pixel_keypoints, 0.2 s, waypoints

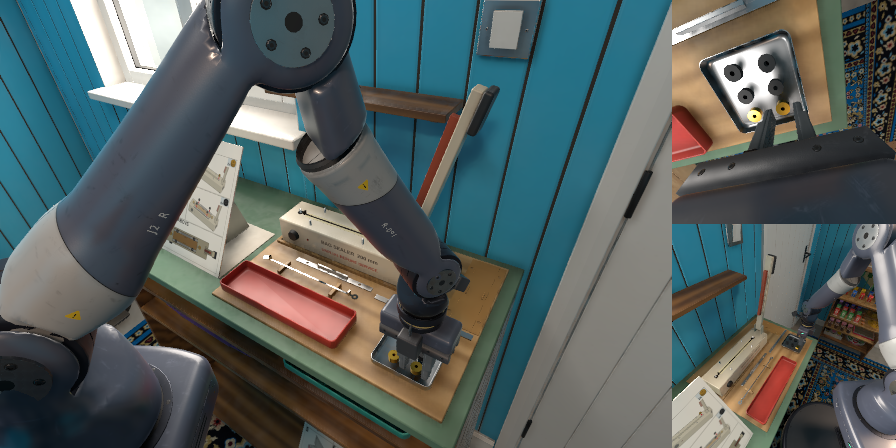R 130 231 628, 6 81 59, 82 30 -49, 28. Base. Camera 600, -6 -81 -59

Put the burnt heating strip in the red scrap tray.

R581615500 B500500500
